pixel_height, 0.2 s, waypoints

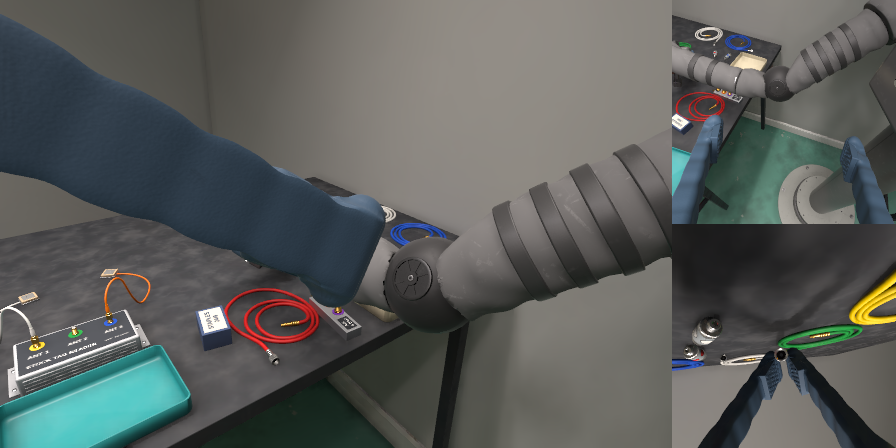R -65 350 809, 25 54 81, -96 0 30, 6. L -51 52 154, 52 57 64, 76 3 -64, 124. Camera 396, 1 39 92, 100 -1 0

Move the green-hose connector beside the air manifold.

R302207096501485499494 L205190344
